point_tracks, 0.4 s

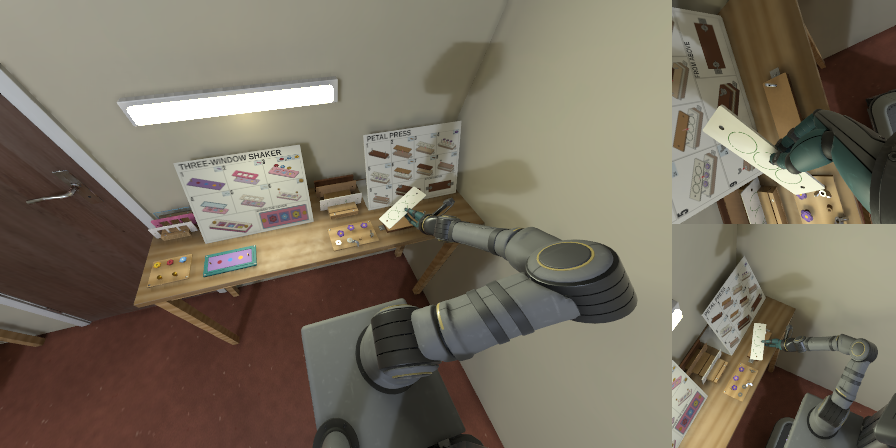R 259 -45 813, -50 -57 65, 37 54 76, 0, tips 13 32 104, 17 43 106, 4 45 105. Base. Camera 1542, 0 -62 -79
0: (432.3, 230.2, 0.735)
1: (406.1, 208.9, 0.805)
2: (406.7, 212.1, 0.820)
3: (0.013, 0.032, 0.104)
4: (0.017, 0.043, 0.106)
5: (0.004, 0.045, 0.105)
base: (0.000, 0.000, 0.000)

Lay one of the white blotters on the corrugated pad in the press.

0: (431.4, 236.0, 0.756)
1: (411.9, 211.6, 0.830)
2: (411.3, 215.3, 0.844)
3: (0.016, 0.043, 0.100)
4: (0.017, 0.040, 0.103)
5: (0.003, 0.044, 0.104)
